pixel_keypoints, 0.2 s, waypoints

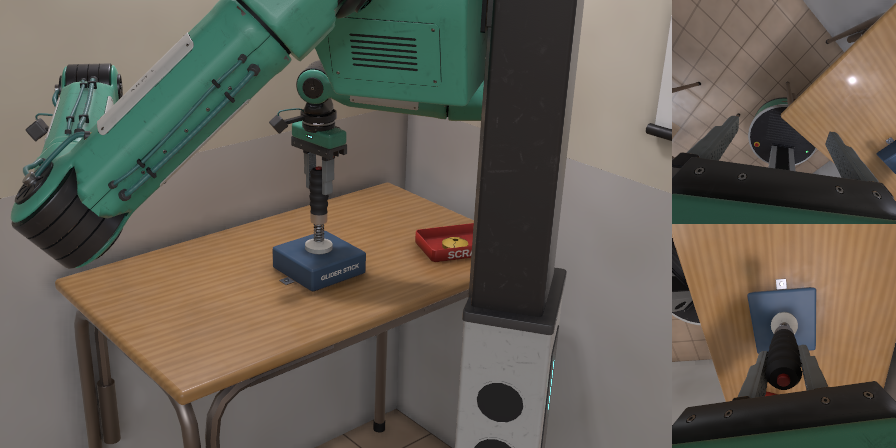R -33 -77 1839, 0 91 41, -69 -29 66, 36. L -351 -3 1414, -1 91 41, 31 -38 87, 110. Base. Camera 869, 1 -91 -41

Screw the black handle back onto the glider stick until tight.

R481354500486446499476435500 L262384500292472500247520500 B500500500
